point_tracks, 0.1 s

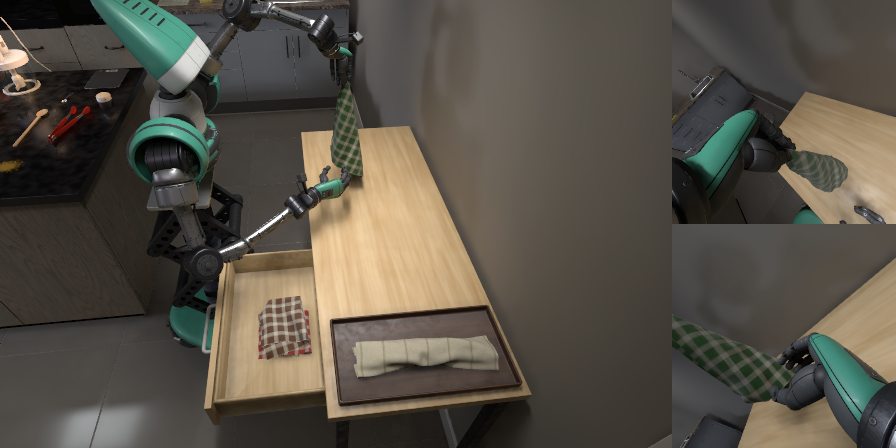R -1 -191 1399, 11 -70 71, 99 8 -7, 35, tips 15 22 124, 21 72 125, 4 72 125, -13 72 122, -28 74 109. L 32 -458 1308, 10 74 67, -38 65 -66, 0, tips 16 -42 124, 25 -50 126, 4 -48 126, -12 -46 122, -28 -49 109. Base. Camera 1863, 0 -71 -70
0: (330.6, 190.2, 1.314)
1: (326.7, 167.6, 1.401)
2: (342.5, 168.7, 1.397)
3: (0.015, 0.022, 0.124)
4: (0.021, 0.072, 0.125)
5: (0.004, 0.072, 0.125)
6: (-0.013, 0.072, 0.122)
7: (-0.028, 0.074, 0.109)
10: (341.4, 43.7, 1.227)
11: (343.6, 83.2, 1.301)
12: (345.9, 80.7, 1.314)
13: (0.016, -0.042, 0.124)
14: (0.025, -0.050, 0.126)
15: (0.004, -0.048, 0.126)
16: (-0.012, -0.046, 0.122)
17: (-0.028, -0.049, 0.109)
base: (0.000, 0.000, 0.000)

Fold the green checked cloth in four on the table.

3: (0.014, 0.021, 0.124)
4: (0.021, 0.071, 0.125)
7: (-0.028, 0.075, 0.109)
10: (344.1, 43.5, 1.222)
11: (342.8, 82.6, 1.301)
12: (345.2, 80.0, 1.313)
13: (0.018, -0.068, 0.112)
14: (0.020, -0.036, 0.120)
15: (0.005, -0.040, 0.121)
